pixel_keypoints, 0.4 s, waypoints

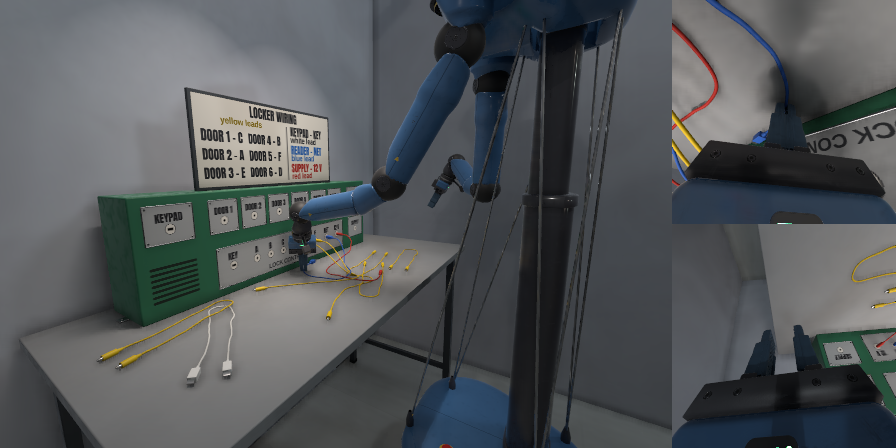R 465 -95 1489, -40 84 36, -45 16 -88, 28. L -119 156 1131, -1 87 49, -100 4 -8, 2. Base. Camera 1157, -2 -99 -17

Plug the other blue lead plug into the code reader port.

R607436500 L465520446466564449469564448 B500500500
